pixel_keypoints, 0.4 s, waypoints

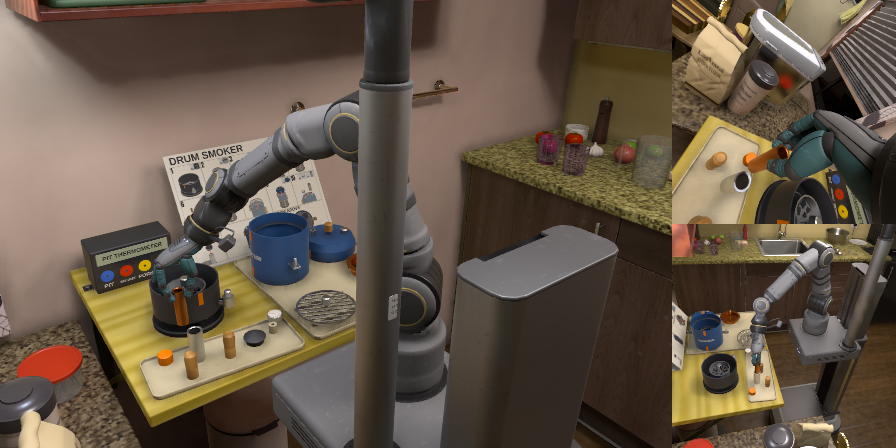R -289 127 1037, 0 91 42, -98 9 -20, 14, tips 12 24 105, 20 50 106, 5 52 105. Base. Camera 718, 0 -90 -43

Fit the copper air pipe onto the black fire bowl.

R365469575377551570367554573t502512497i499492498m500494498 B500500500
